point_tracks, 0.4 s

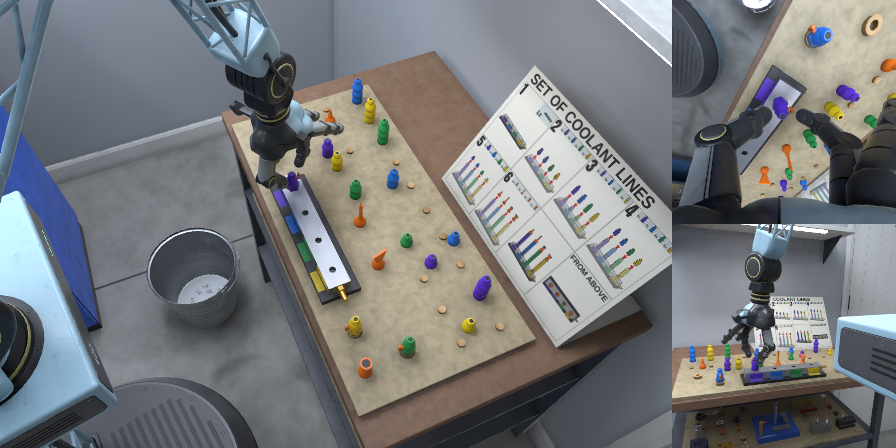R -91 -108 1099, 9 46 88, 58 -75 33, 32, tips 0 -29 175, 30 124 157, 0 27 178, -30 124 157. Base. Camera 957, 0 -56 -83
0: (278.3, 131.5, 0.993)
1: (281.1, 177.7, 1.091)
2: (297.0, 158.9, 1.108)
3: (0.000, -0.029, 0.175)
4: (0.030, 0.124, 0.157)
5: (0.000, 0.027, 0.178)
6: (-0.030, 0.124, 0.157)
base: (0.000, 0.000, 0.000)

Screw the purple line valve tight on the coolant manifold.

0: (285.4, 134.2, 0.990)
1: (289.7, 180.9, 1.087)
2: (290.4, 157.9, 1.110)
4: (0.030, 0.125, 0.157)
5: (0.000, 0.028, 0.177)
